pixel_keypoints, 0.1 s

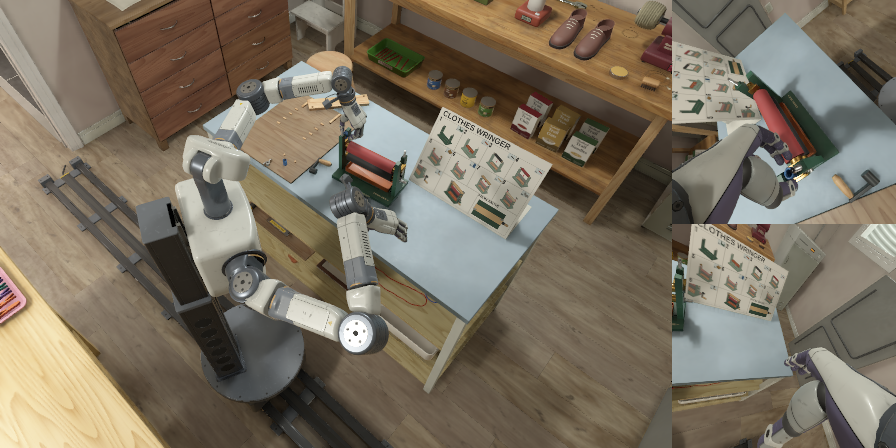R 130 31 1382, 1 58 81, 98 -17 12, 96, tips 15 -12 123, 21 106 124, 4 106 125, -13 107 122, -28 104 102. L 42 -340 1789, -26 38 89, -77 -63 5, 26, tips 14 -25 124, 24 -67 125, 6 -67 125, -10 -42 58, -22 -41 53. Base. Camera 2293, 0 -58 -81

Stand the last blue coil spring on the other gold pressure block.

R547477500 L520332495504353496516367495t501502500i500497500m500498500r500502506l501501505 B500500500
